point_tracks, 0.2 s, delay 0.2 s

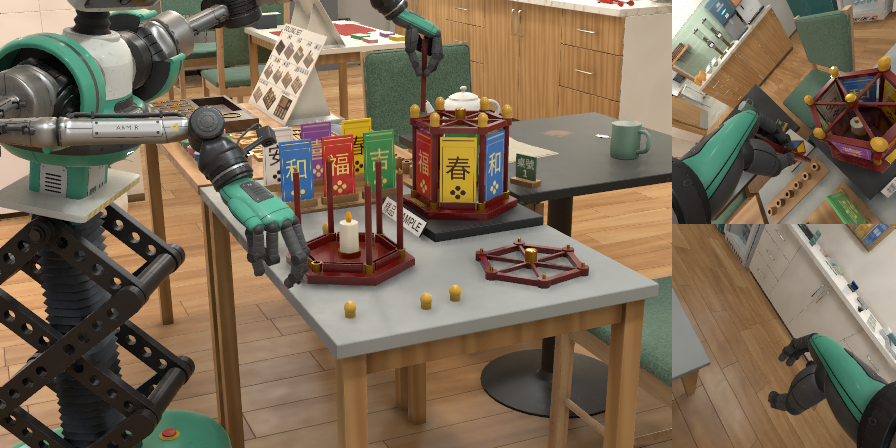R -84 67 1332, 4 95 30, 77 16 -62, 50, tips 15 14 124, 24 79 125, 6 80 125, -10 40 66, -22 39 59. L 193 -339 2082, 4 95 32, -100 6 -6, 2, tips 16 -37 125, 23 -53 125, 6 -56 126, -10 -42 57, -21 -41 51. Base. Camera 1398, -3 -95 -32
0: (269.8, 188.6, 1.296)
1: (257.4, 266.0, 1.354)
2: (293.6, 275.7, 1.310)
3: (0.015, 0.014, 0.124)
4: (0.024, 0.079, 0.125)
5: (0.006, 0.080, 0.125)
6: (-0.010, 0.040, 0.066)
7: (-0.022, 0.039, 0.059)
10: (422.2, 13.4, 2.044)
11: (417.6, 69.2, 2.082)
12: (427.7, 68.7, 2.083)
13: (0.016, -0.037, 0.125)
14: (0.023, -0.053, 0.125)
15: (0.006, -0.056, 0.126)
16: (-0.010, -0.042, 0.057)
17: (-0.021, -0.041, 0.051)
base: (0.000, 0.000, 0.000)

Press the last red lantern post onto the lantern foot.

0: (269.7, 189.0, 1.296)
1: (257.1, 266.3, 1.354)
2: (293.8, 276.2, 1.310)
3: (0.015, 0.013, 0.124)
7: (-0.021, 0.039, 0.059)
10: (408.1, -10.3, 1.952)
11: (403.8, 48.5, 1.989)
12: (413.3, 48.2, 1.990)
13: (0.015, -0.045, 0.122)
14: (0.023, -0.051, 0.124)
15: (0.006, -0.051, 0.124)
16: (-0.010, -0.043, 0.056)
